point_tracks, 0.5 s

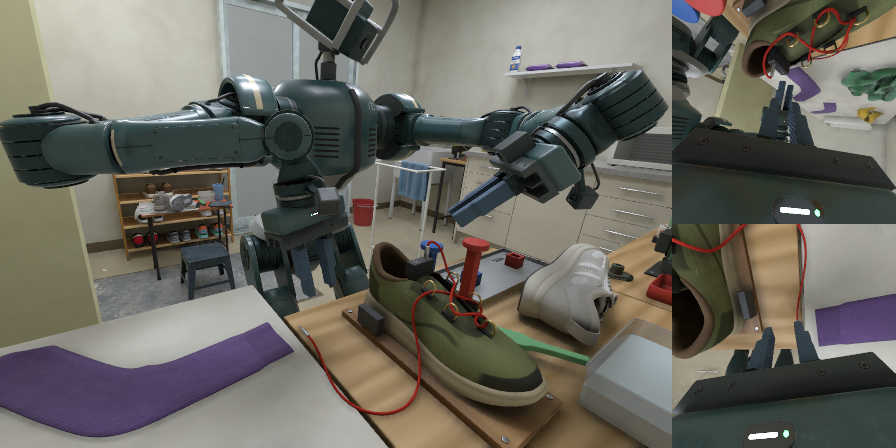R -25 85 467, 17 95 28, -75 30 -58, 28. L 168 -14 426, -76 58 29, -13 31 -94, 16. Base. Camera 1129, 5 -95 -31
0: (302.0, 201.7, 0.434)
1: (330.5, 274.1, 0.481)
2: (304.5, 287.6, 0.453)
10: (546.6, 155.2, 0.391)
11: (464.1, 216.3, 0.410)
12: (457.7, 209.0, 0.443)
base: (0.000, 0.000, 0.000)

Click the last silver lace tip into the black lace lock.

0: (308.3, 229.6, 0.446)
1: (320.8, 300.2, 0.496)
2: (292.1, 308.4, 0.471)
10: (546.8, 155.6, 0.391)
11: (464.3, 216.7, 0.410)
12: (457.8, 209.3, 0.443)
